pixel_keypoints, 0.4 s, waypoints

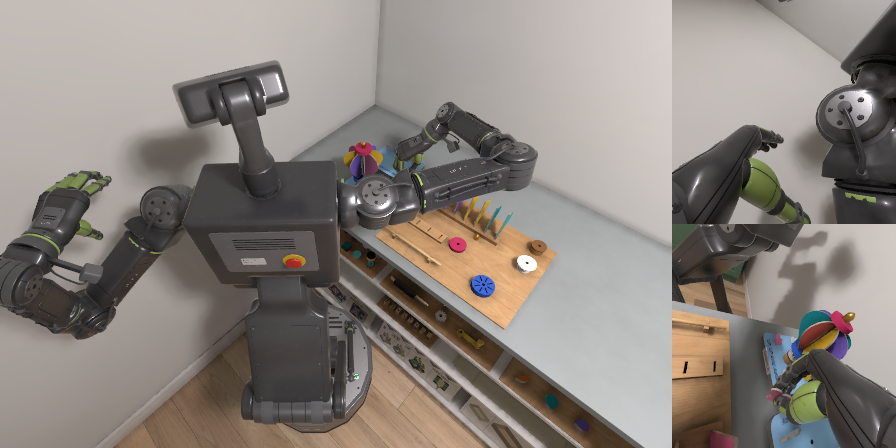R 231 -167 1112, 2 61 79, -99 11 -6, 1, tips 15 38 124, 24 53 125, 7 55 125, -10 40 63, -22 40 57. L -482 -33 692, -11 -10 99, -15 99 8, 96, tips 15 12 123, 21 -106 124, 4 -106 125, -13 -107 122, -28 -104 102. Base. Camera 879, -4 -61 -79

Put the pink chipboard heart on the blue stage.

R555349560553391555551393553t500503500i500498499m500499500r500500501l500500500 L225480501263516500268432501 B500500500
